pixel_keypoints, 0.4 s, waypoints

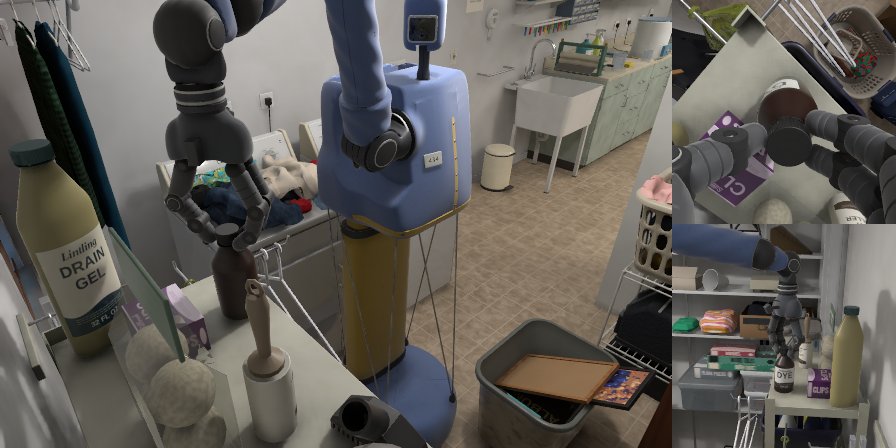R -158 12 650, 3 86 50, 98 6 -16, 29, tips 0 -25 175, 15 26 176, -15 27 177. Camera 477, -3 -86 -51

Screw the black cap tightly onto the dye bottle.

R375374490361493495417498486t500478501i500523502m500518501
